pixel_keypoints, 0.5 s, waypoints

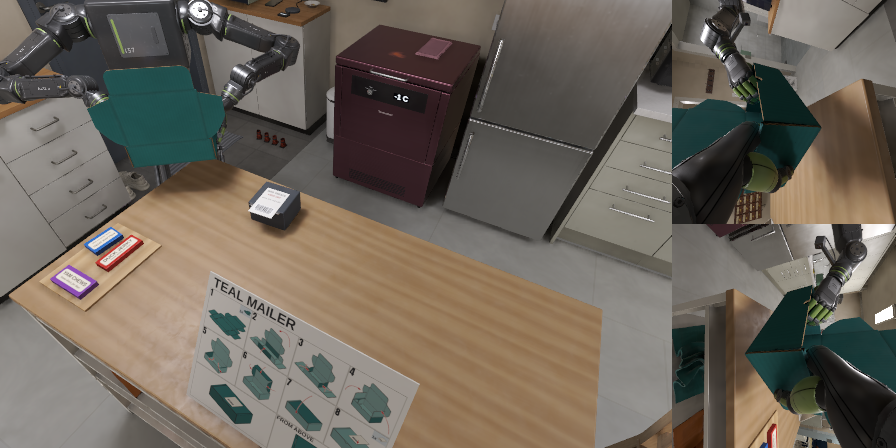R -637 -242 1215, 15 98 13, 98 -16 11, 5, tips 15 42 124, 20 62 125, 4 63 123, -12 64 120, -27 76 109. L -392 -273 1257, 6 99 11, 98 -9 19, 5, tips 15 -42 124, 21 -61 124, 4 -62 125, -13 -63 121, -27 -66 109. Base. Camera 1702, 3 -70 -71

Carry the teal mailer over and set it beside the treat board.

R291327499297385500302384499t501515494i500495499m500495499r501498500l500500500 L375319499382375499377375500t502484493i500506498m500502500r501501500l500500500 B576364653
